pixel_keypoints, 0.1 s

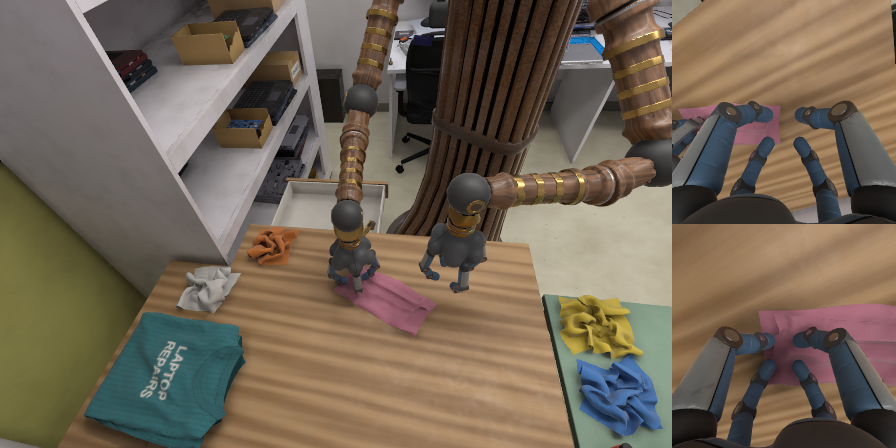R 58 168 1054, 11 66 74, 17 72 -67, 43, tips 0 -31 179, 31 0 179, 0 31 179, -31 -1 179. L 295 127 880, 12 66 74, 99 -17 -1, 50, tips 0 35 179, 35 0 179, 0 -34 179, -35 0 179. Base. Camera 1699, -11 -66 -74

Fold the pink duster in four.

R515546503517569500520590506t500505500i496500500m500496500r504501500 L618529500626568500597574500t500500500i500500500m500500500r500500500 B500500500
